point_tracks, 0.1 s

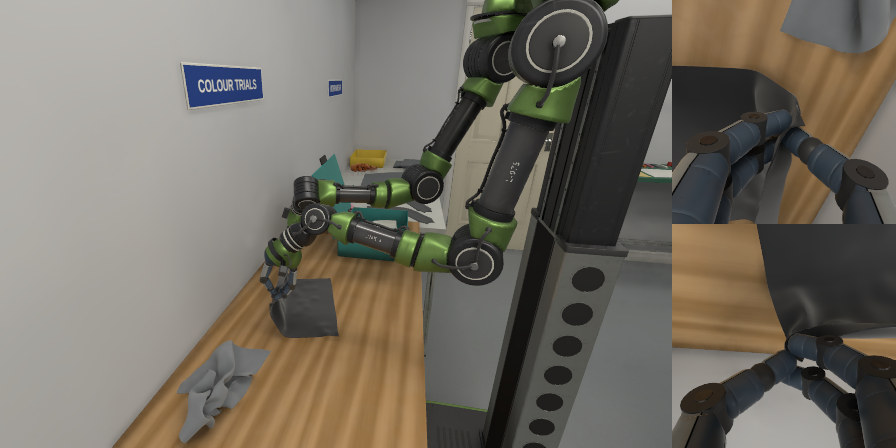R -161 79 1129, -34 87 36, 1 39 -92, 0, tips 0 0 142, 12 12 145, -12 1 145. L -152 177 896, -21 89 40, -98 -18 -11, 0, tips 0 6 146, 12 -3 147, -12 -5 149. Base. Camera 1494, 0 -92 -38
0: (296.6, 214.9, 1.086)
1: (285.7, 245.9, 1.138)
2: (284.9, 248.7, 1.120)
3: (0.000, 0.000, 0.142)
4: (0.012, 0.012, 0.145)
5: (-0.012, 0.001, 0.145)
10: (282.8, 251.5, 0.848)
11: (272.1, 291.1, 0.895)
12: (279.8, 292.2, 0.897)
13: (0.000, 0.006, 0.146)
14: (0.012, -0.003, 0.147)
15: (-0.012, -0.005, 0.149)
base: (0.000, 0.000, 0.000)

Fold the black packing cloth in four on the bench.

0: (306.5, 216.3, 1.089)
1: (295.3, 247.2, 1.142)
2: (294.7, 250.0, 1.123)
3: (0.000, 0.013, 0.134)
4: (0.012, 0.001, 0.140)
5: (-0.012, -0.012, 0.139)
10: (296.9, 253.8, 0.850)
11: (284.5, 292.7, 0.897)
12: (292.1, 294.0, 0.900)
13: (0.000, -0.018, 0.132)
14: (0.012, 0.013, 0.138)
15: (-0.012, 0.017, 0.137)
